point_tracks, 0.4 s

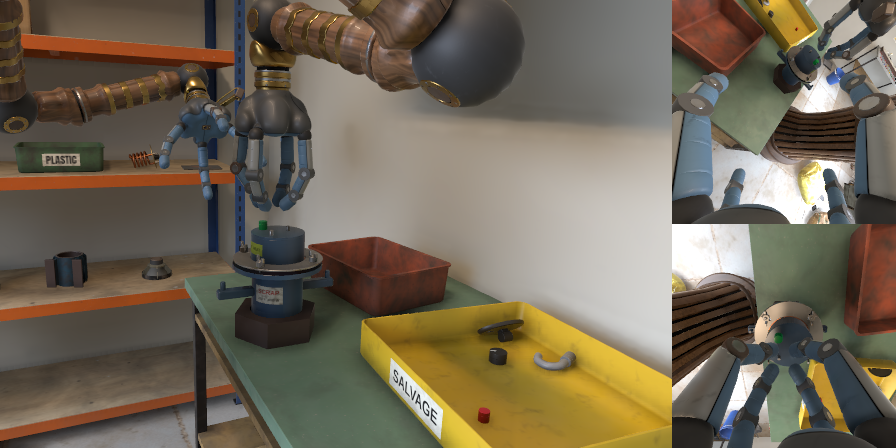R -109 -43 897, -3 98 22, 94 10 -32, 28, tips 0 -24 179, 23 0 179, 0 24 179, -24 0 179. L -273 -142 1190, 33 79 -52, 32 -61 -72, 195, tips 0 110 179, 110 0 179, 0 -110 179, -110 0 179. Base. Camera 401, 4 -97 -22
0: (271.6, 126.0, 0.871)
1: (258.4, 196.4, 0.905)
2: (284.1, 198.9, 0.889)
3: (0.000, -0.024, 0.179)
4: (0.023, 0.000, 0.179)
5: (0.000, 0.024, 0.179)
6: (-0.024, 0.000, 0.179)
10: (203.5, 123.3, 1.252)
11: (222.1, 124.7, 1.112)
12: (206.9, 191.3, 1.268)
13: (0.000, 0.110, 0.179)
14: (0.110, 0.000, 0.179)
15: (0.000, -0.110, 0.179)
16: (-0.110, 0.000, 0.179)
base: (0.000, 0.000, 0.000)

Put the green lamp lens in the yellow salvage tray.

0: (262.5, 121.1, 0.882)
1: (249.6, 190.7, 0.916)
2: (274.8, 193.2, 0.901)
3: (0.000, -0.025, 0.178)
4: (0.024, 0.000, 0.179)
10: (203.5, 123.3, 1.252)
11: (222.2, 124.7, 1.112)
12: (207.0, 191.3, 1.268)
